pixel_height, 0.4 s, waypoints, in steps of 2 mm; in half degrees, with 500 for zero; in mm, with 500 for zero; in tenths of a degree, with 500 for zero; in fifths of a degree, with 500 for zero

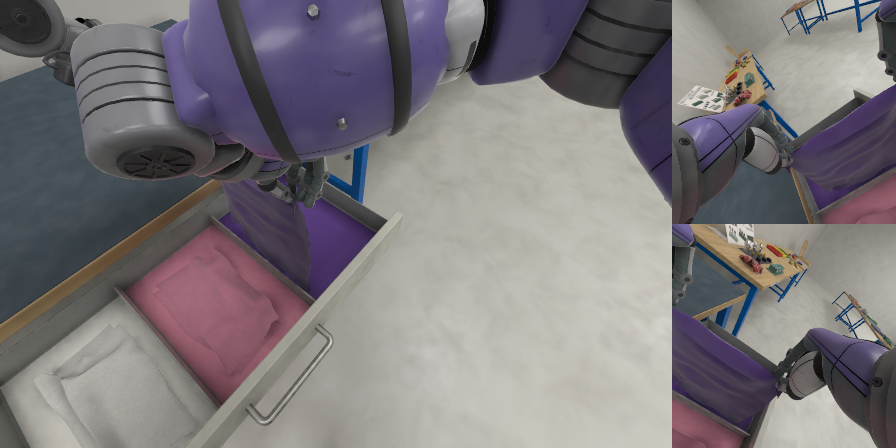R -57 301 266, 3 100 4, 61 -5 79, 0, tips 16 41 123, 23 53 125, 4 51 124, -12 48 122. L -215 301 398, 3 100 4, -66 5 -75, 0, tips 16 -41 124, 23 -53 125, 5 -50 124, -13 -48 122. Base. Head 6 54. Camera 1278, 0 81 58, 100 0 0

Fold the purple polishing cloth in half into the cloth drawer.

R294202477498500501500t502521490i497486494m500496498r500500500 L204139477499500501500t502478490i497515493m500505498r500500500 B500500500
